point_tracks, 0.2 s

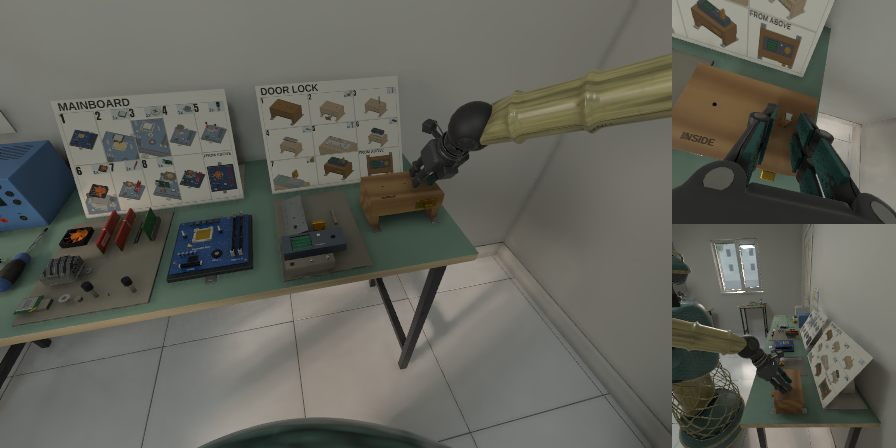R 223 -126 764, -12 22 97, 98 -15 15, 28. Camera 1342, 0 -73 -68
0: (443.7, 153.2, 0.648)
1: (413.0, 175.3, 0.760)
2: (430.4, 173.0, 0.767)

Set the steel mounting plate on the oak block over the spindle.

0: (445.4, 149.3, 0.633)
1: (413.9, 172.7, 0.746)
2: (431.6, 170.5, 0.753)
